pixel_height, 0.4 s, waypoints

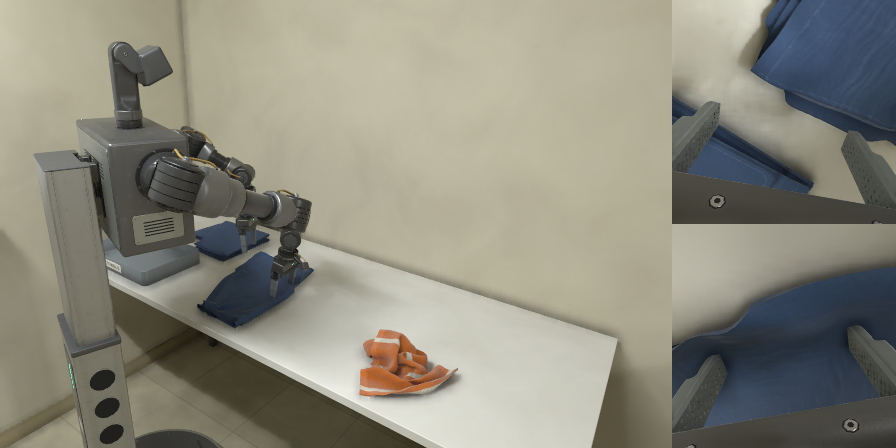R -160 832 1517, -15 98 9, -48 0 -88, 101. L -321 793 1782, 5 99 -10, -16 -9 -98, 102. Base. Camera 850, 1 36 93, 100 -4 0

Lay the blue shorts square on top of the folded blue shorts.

R282286016500500500500 L244246061503505499492 B500500500
